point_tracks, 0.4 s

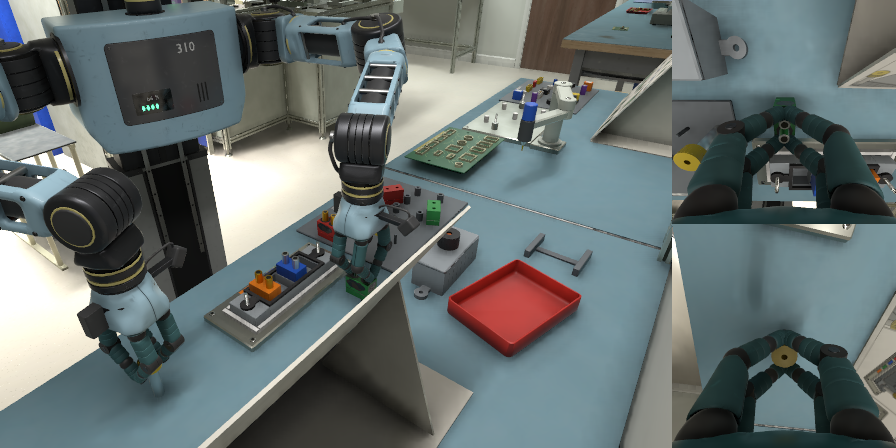R -233 172 579, 2 84 54, 89 23 -40, 0, tips 19 -3 130, 19 4 130, -19 4 130, -19 -2 130. L 41 71 739, 2 84 55, -62 44 -65, 0, tips 19 6 130, 19 -6 130, -19 -6 130, -19 7 130. Base. Camera 508, -2 -84 -53
0: (121.7, 286.8, 0.514)
1: (142.0, 358.2, 0.583)
2: (153.6, 363.8, 0.575)
3: (0.019, -0.003, 0.130)
4: (0.019, 0.004, 0.130)
5: (-0.019, 0.004, 0.130)
6: (-0.019, -0.002, 0.130)
10: (361.3, 202.8, 0.674)
11: (356.9, 270.9, 0.733)
12: (364.2, 264.6, 0.745)
13: (0.019, 0.006, 0.130)
14: (0.019, -0.006, 0.130)
15: (-0.019, -0.006, 0.130)
16: (-0.019, 0.007, 0.130)
base: (0.000, 0.000, 0.000)

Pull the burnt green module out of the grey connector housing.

0: (121.7, 286.8, 0.514)
1: (141.9, 358.2, 0.583)
2: (153.6, 363.8, 0.575)
3: (0.019, 0.002, 0.128)
4: (0.019, -0.005, 0.126)
5: (-0.019, -0.002, 0.127)
6: (-0.019, 0.004, 0.127)
10: (361.0, 203.9, 0.674)
11: (353.7, 274.2, 0.728)
12: (366.6, 263.2, 0.751)
13: (0.018, 0.016, 0.131)
14: (0.019, -0.016, 0.131)
15: (-0.019, -0.016, 0.131)
16: (-0.019, 0.016, 0.131)
